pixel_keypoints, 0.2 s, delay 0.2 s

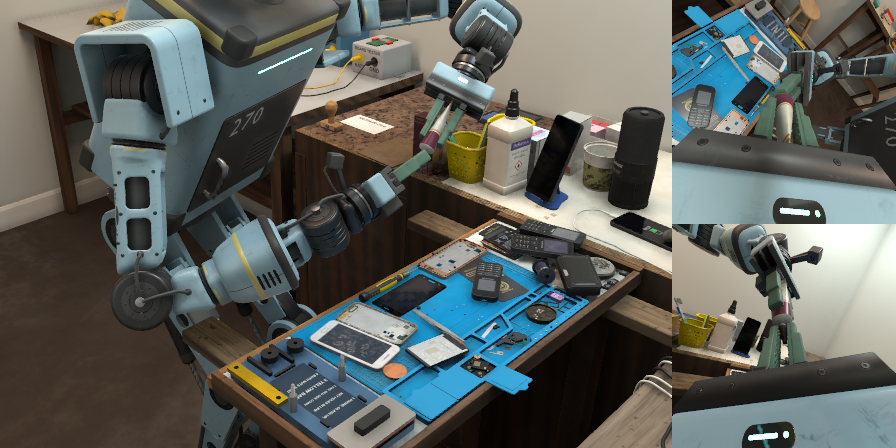R 143 -110 1362, 78 -57 27, 23 -14 -96, 11. L 168 -151 1373, -49 84 -24, -87 -47 15, 22. Base. Camera 1535, 0 -88 -47

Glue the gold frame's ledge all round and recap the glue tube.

R529460500580404498585399502 L627287499587367507604372493
